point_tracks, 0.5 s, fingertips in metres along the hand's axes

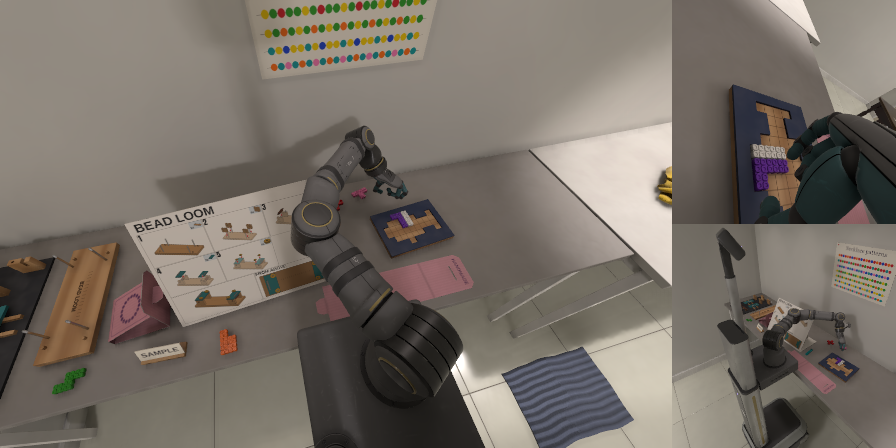R 165 -87 837, 0 57 82, 93 31 -21, 25, tips 13 13 91, 13 66 91, 5 36 62. Base. Camera 723, 0 -58 -82
0: (394.6, 166.9, 0.738)
1: (380.6, 193.2, 0.842)
2: (394.6, 197.4, 0.832)
3 thumb: (0.013, 0.013, 0.091)
4 index: (0.013, 0.066, 0.091)
5 middle: (0.005, 0.036, 0.062)
base: (0.000, 0.000, 0.000)

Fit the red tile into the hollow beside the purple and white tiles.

0: (381.0, 155.5, 0.746)
1: (369.2, 187.2, 0.839)
2: (381.5, 182.8, 0.850)
3 thumb: (0.013, 0.014, 0.091)
5 middle: (0.005, 0.037, 0.062)
